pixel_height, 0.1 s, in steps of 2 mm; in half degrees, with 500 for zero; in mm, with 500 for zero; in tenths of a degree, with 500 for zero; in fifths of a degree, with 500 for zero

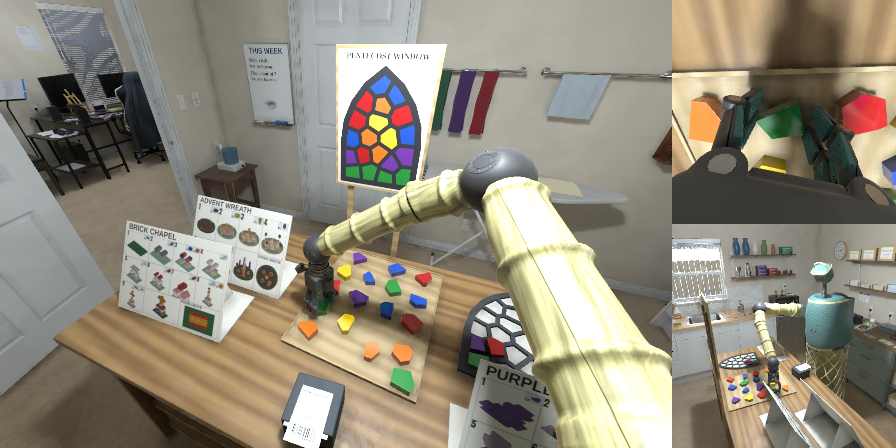R -52 728 625, 0 100 0, 69 0 72, 64. Base. Head 0 33. Camera 1626, 0 55 83, 100 0 0

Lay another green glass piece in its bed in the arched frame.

R320299454500500500488 B500500500 E501500
